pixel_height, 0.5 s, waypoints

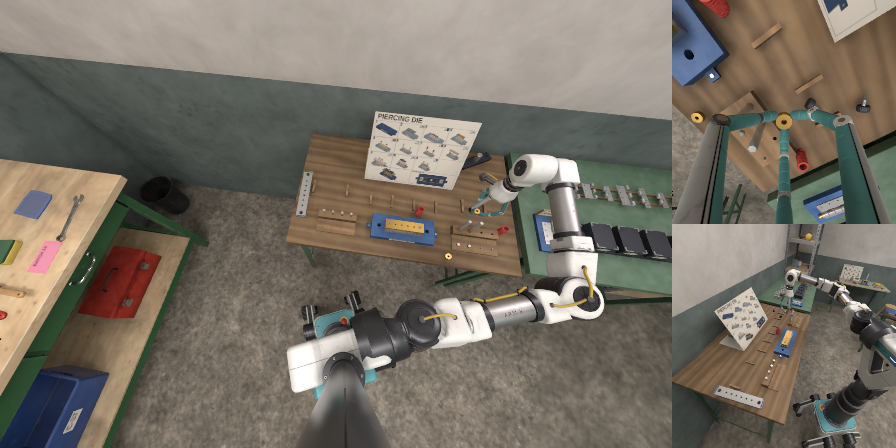R 574 840 395, 1 100 0, 95 -1 32, 22, tips 0 -17 199, 15 9 199, -15 9 199. Base. Camera 938, -1 93 37, 100 1 0

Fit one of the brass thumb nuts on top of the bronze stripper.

R445213107500474501485t500505499i493496498m507496498 B500500500
